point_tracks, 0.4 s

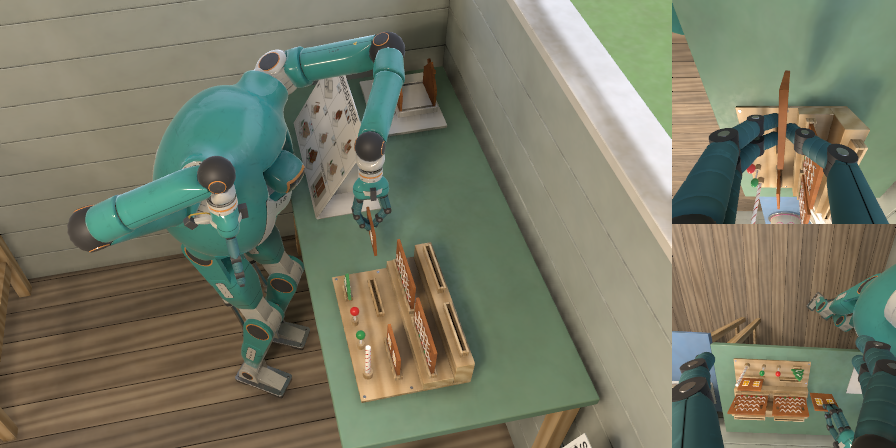R -222 58 1535, 2 65 76, -30 -73 62, 126, tips 0 -84 140, 12 83 141, -12 83 141. L 93 -4 1856, 5 77 63, 99 -12 7, 2, tips 0 8 145, 12 -11 146, -12 -11 146. Base. Camera 2422, -3 -64 -76
0: (224.0, 213.4, 1.444)
1: (239.0, 276.2, 1.490)
2: (225.1, 225.3, 1.581)
3: (0.000, -0.084, 0.140)
4: (0.012, 0.083, 0.141)
5: (-0.012, 0.083, 0.141)
10: (369.9, 184.0, 1.780)
11: (374.9, 220.8, 1.857)
12: (366.7, 221.8, 1.855)
13: (0.000, 0.008, 0.145)
14: (0.012, -0.011, 0.146)
15: (-0.012, -0.011, 0.146)
base: (0.000, 0.000, 0.000)

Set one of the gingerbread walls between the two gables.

0: (224.2, 213.2, 1.444)
1: (239.2, 276.1, 1.490)
2: (225.2, 225.2, 1.581)
10: (393.7, 154.7, 1.819)
11: (395.8, 192.2, 1.896)
12: (388.2, 192.1, 1.896)
13: (0.000, -0.015, 0.131)
14: (0.012, 0.008, 0.138)
15: (-0.012, 0.008, 0.137)
